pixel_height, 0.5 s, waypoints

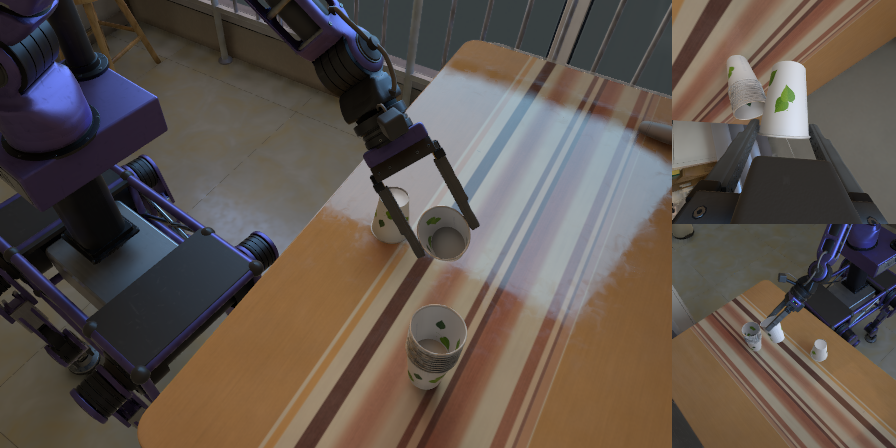R 136 511 408, 50 63 -59, 86 -42 27, 64. Camera 732, 0 77 64, 100 0 0

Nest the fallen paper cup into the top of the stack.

R451276236448478525496
